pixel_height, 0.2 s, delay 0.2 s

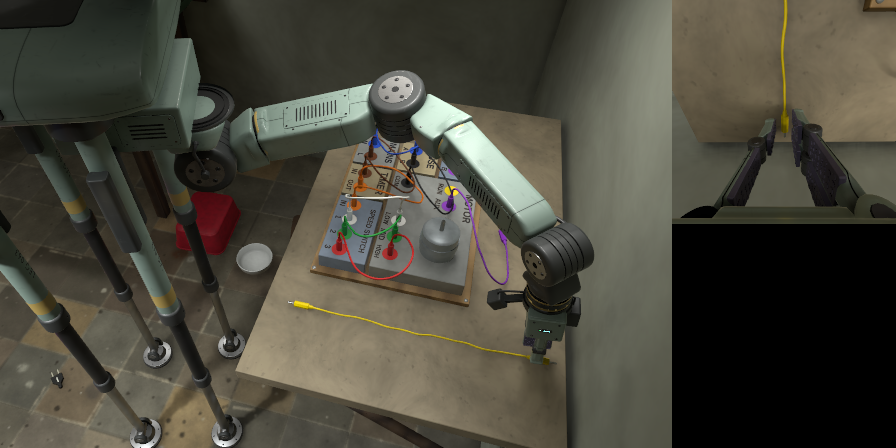R 336 800 417, 17 98 -5, 27 0 96, 20. Base. Camera 845, 0 76 65, 100 0 0

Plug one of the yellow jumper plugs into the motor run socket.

R535350031500500500500 B500500500
